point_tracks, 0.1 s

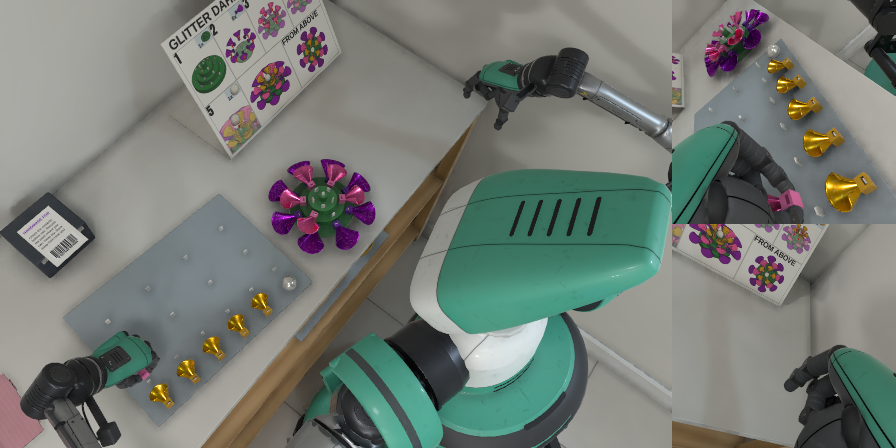R 291 -230 1150, -7 44 89, -59 -74 33, 52, tips 15 1 125, 15 92 126, 6 43 74, -10 40 66, -22 39 59. L -344 266 1032, -9 44 90, -68 63 -38, 1, tips 15 -35 124, 16 -59 125, 6 -43 70, -10 -40 62, -21 -39 56. Camera 1938, 8 -44 -89
0: (501.3, 65.7, 1.043)
1: (494.1, 119.5, 1.138)
2: (469.9, 95.1, 1.162)
3: (0.015, 0.001, 0.125)
4: (0.015, 0.092, 0.126)
5: (0.006, 0.043, 0.074)
6: (-0.010, 0.040, 0.066)
7: (-0.022, 0.039, 0.059)
10: (126.4, 356.7, 0.925)
11: (137.2, 376.5, 1.028)
12: (146.7, 367.9, 1.036)
13: (0.015, -0.035, 0.124)
14: (0.016, -0.059, 0.125)
15: (0.006, -0.043, 0.070)
16: (-0.010, -0.040, 0.062)
17: (-0.021, -0.039, 0.056)

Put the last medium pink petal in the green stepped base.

0: (501.3, 65.6, 1.043)
1: (494.0, 119.5, 1.139)
2: (469.9, 95.0, 1.162)
3: (0.015, 0.001, 0.124)
5: (0.006, 0.043, 0.075)
7: (-0.021, 0.039, 0.060)
10: (130.5, 338.8, 0.912)
11: (141.8, 361.1, 1.015)
12: (149.9, 352.0, 1.024)
13: (0.016, -0.046, 0.121)
14: (0.017, -0.048, 0.121)
15: (0.006, -0.043, 0.067)
16: (-0.010, -0.040, 0.059)
17: (-0.020, -0.039, 0.055)
